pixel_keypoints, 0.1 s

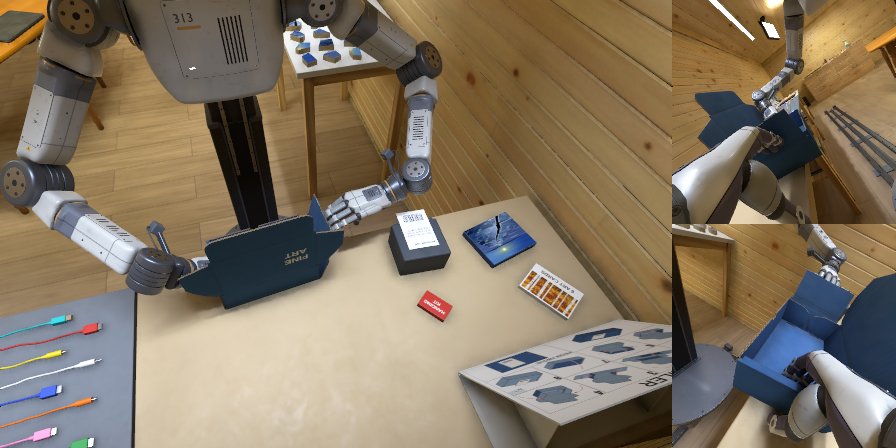R -277 127 935, -9 41 91, 93 -29 22, 44, tips 15 17 124, 21 76 126, 4 77 125, -13 77 122, -27 79 109. L 10 -8 979, -50 62 60, 78 3 63, 96, tips 16 12 123, 21 -105 124, 4 -102 126, -13 -107 122, -28 -105 102. Base. Camera 1646, 2 -60 -80

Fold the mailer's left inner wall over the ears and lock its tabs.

R377555506371584504400571507t500501500i500500500m499502501r500500501l500500500 L527448497517497493484494497t499494502i500504502m500501500r500506500l500504502 B500500500
